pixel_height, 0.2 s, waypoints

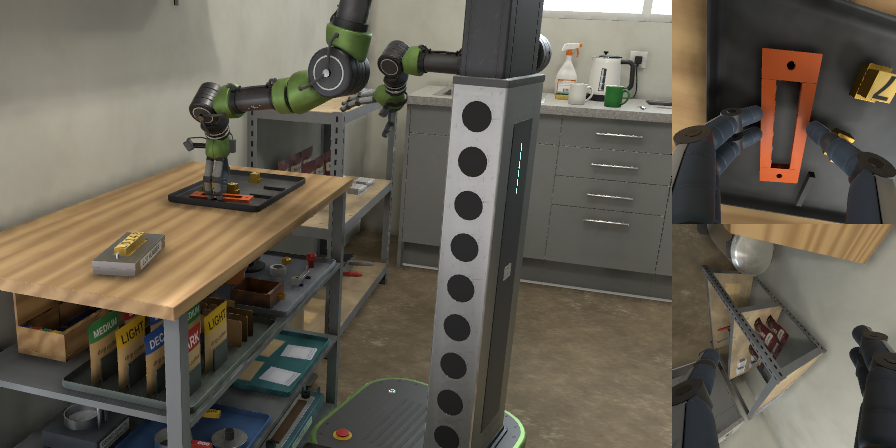R 97 283 2039, -53 64 56, -82 -54 -18, 126, tips 0 -75 146, 12 74 147, -12 74 147. L -273 429 1698, 0 100 -1, 15 1 99, 42, tips 0 31 145, 12 -29 147, -12 -29 146. Base. Camera 450, 1 28 96, 100 -4 0

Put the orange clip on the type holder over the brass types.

R365118167t500500500i500500500m500500500 L218183041500500500485t500489498i500509498m500509499 B500500500
